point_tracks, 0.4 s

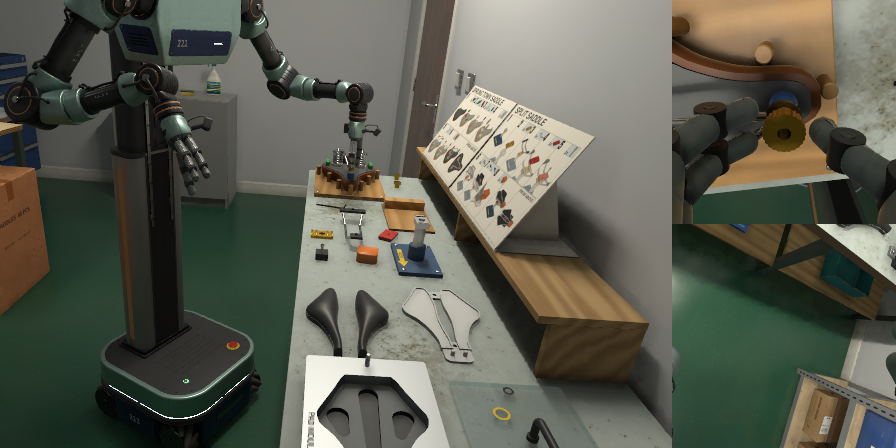R -308 -92 1087, 36 93 -1, 39 -16 -91, 126, tips 0 -75 146, 12 74 147, -12 74 147. L 59 -211 1720, -9 92 38, -18 36 -92, 31, tips 0 25 146, 12 -24 147, -12 -24 147. Base. Camera 557, 9 -92 -38
0: (174.8, 129.7, 1.089)
1: (190.0, 188.2, 1.153)
2: (199.1, 172.3, 1.021)
3: (0.000, -0.075, 0.146)
4: (0.012, 0.074, 0.147)
5: (-0.012, 0.074, 0.147)
10: (355.5, 127.5, 1.674)
11: (350.9, 163.8, 1.696)
12: (353.1, 160.1, 1.743)
13: (0.000, 0.025, 0.146)
14: (0.012, -0.024, 0.147)
15: (-0.012, -0.024, 0.147)
base: (0.000, 0.000, 0.000)

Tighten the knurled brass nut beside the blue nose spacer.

10: (354.7, 128.7, 1.675)
11: (350.4, 164.5, 1.703)
12: (352.0, 161.8, 1.738)
13: (0.000, 0.021, 0.145)
14: (0.012, -0.014, 0.147)
15: (-0.012, -0.016, 0.147)
